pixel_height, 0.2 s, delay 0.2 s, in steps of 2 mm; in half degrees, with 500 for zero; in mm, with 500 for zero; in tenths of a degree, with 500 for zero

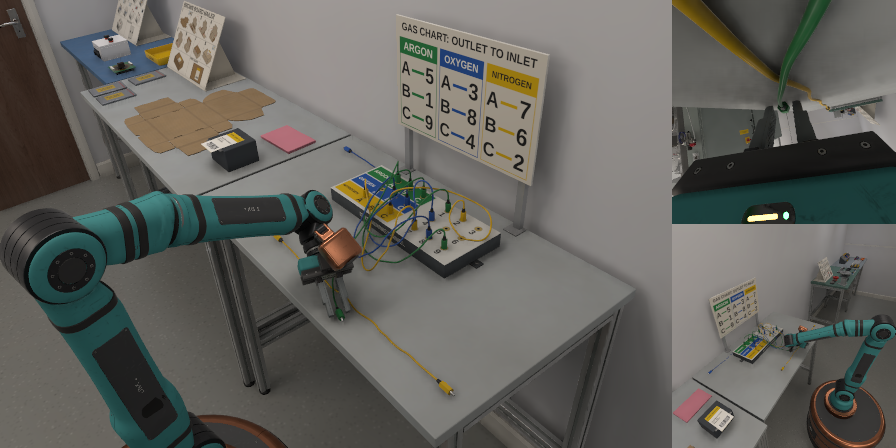R -64 821 860, 24 57 -78, 96 0 29, 25. Base. Camera 1717, -5 57 82, 100 8 0

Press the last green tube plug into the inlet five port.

R337302455502500500476 B500500500
